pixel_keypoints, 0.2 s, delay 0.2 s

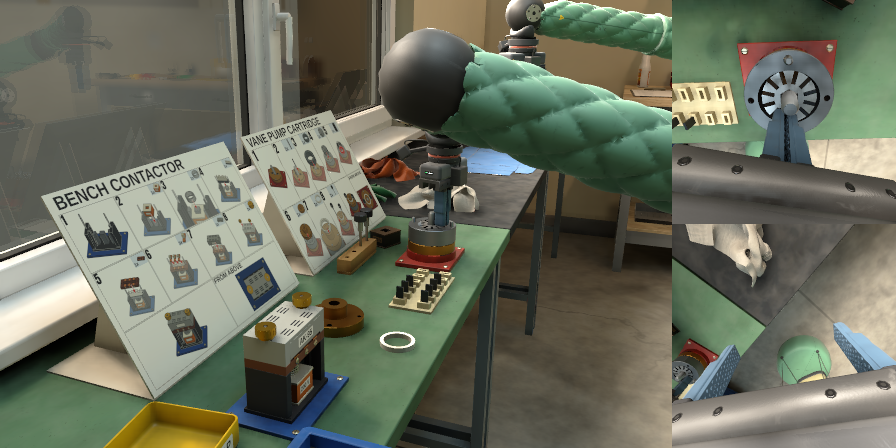R 440 -289 1543, 1 96 30, 87 -15 47, 110. L 215 -9 1295, 1 95 30, 63 -24 74, 3. Camera 474, -1 -95 -30

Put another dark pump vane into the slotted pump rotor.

R684244500660323500699318500 L606407500606492499602495502
